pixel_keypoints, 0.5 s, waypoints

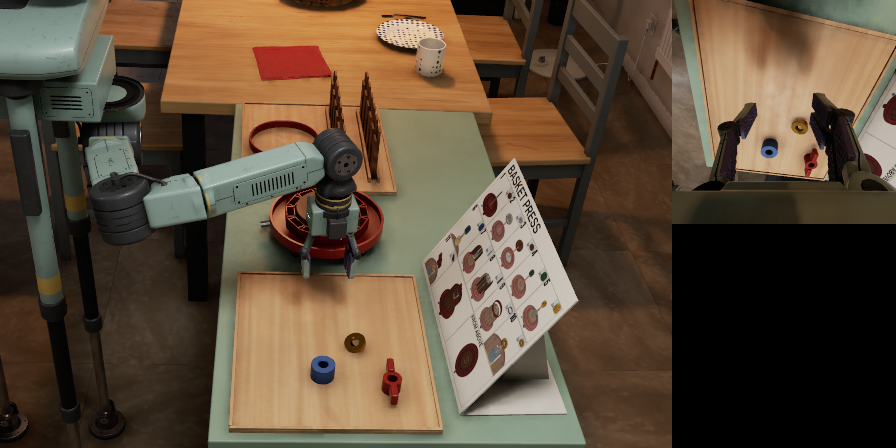R -15 79 1684, -7 80 60, 97 -8 22, 69. Base. Camera 1187, 7 -80 -59

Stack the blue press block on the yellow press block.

R492615442463696444512688445 B500500500
